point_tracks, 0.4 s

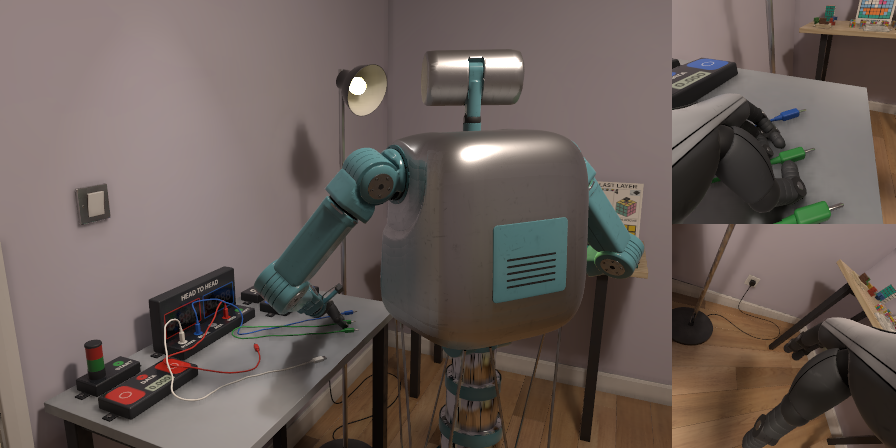R 509 270 1709, 1 97 23, -38 -21 90, 96, tips 15 -12 123, 21 106 124, 4 106 125. L 28 296 1586, 64 70 32, 22 23 -95, 10, tips 17 -29 106, 18 -65 108, 6 -43 74. Base. Camera 657, -1 -97 -23
0: (497.0, 272.1, 1.681)
1: (507.1, 314.5, 1.657)
2: (483.4, 301.7, 1.761)
3: (0.015, -0.012, 0.123)
4: (0.021, 0.106, 0.124)
5: (0.004, 0.106, 0.125)
10: (317.9, 296.7, 1.548)
11: (345.6, 325.5, 1.572)
12: (343.2, 321.3, 1.600)
13: (0.017, -0.029, 0.106)
14: (0.018, -0.065, 0.108)
15: (0.006, -0.043, 0.074)
base: (0.000, 0.000, 0.000)

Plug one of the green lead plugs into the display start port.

10: (317.8, 296.8, 1.548)
11: (345.2, 325.0, 1.575)
12: (343.4, 321.9, 1.597)
13: (0.018, -0.034, 0.106)
14: (0.018, -0.060, 0.108)
